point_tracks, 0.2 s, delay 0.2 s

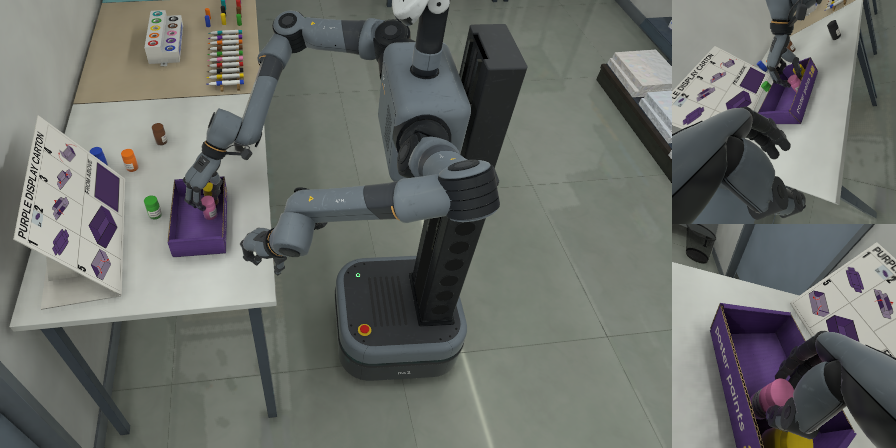R -353 -64 1527, -3 65 76, -69 54 -48, 28, tips 17 23 123, 25 68 124, 6 67 124, -13 42 57. L -161 87 1289, -4 65 76, 77 50 -39, 52, tips 16 -12 124, 27 -81 125, 6 -81 124, -13 -40 66. Base. Camera 1989, 2 -65 -76
0: (199.2, 168.1, 1.435)
1: (213.1, 195.1, 1.539)
2: (199.1, 204.3, 1.515)
3: (0.017, 0.023, 0.123)
4: (0.025, 0.068, 0.124)
5: (0.006, 0.067, 0.124)
6: (-0.013, 0.042, 0.057)
10: (262.4, 227.3, 1.197)
11: (277.0, 268.8, 1.275)
12: (254.4, 252.4, 1.303)
13: (0.016, -0.012, 0.124)
14: (0.027, -0.081, 0.125)
15: (0.006, -0.081, 0.124)
16: (-0.013, -0.040, 0.066)
base: (0.000, 0.000, 0.000)

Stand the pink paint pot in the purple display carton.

0: (198.1, 162.8, 1.423)
1: (213.1, 189.8, 1.528)
2: (197.3, 200.1, 1.502)
3: (0.017, 0.019, 0.123)
4: (0.026, 0.071, 0.124)
5: (0.006, 0.070, 0.124)
10: (262.2, 227.3, 1.197)
11: (276.9, 268.8, 1.275)
12: (254.3, 252.3, 1.303)
13: (0.017, -0.012, 0.124)
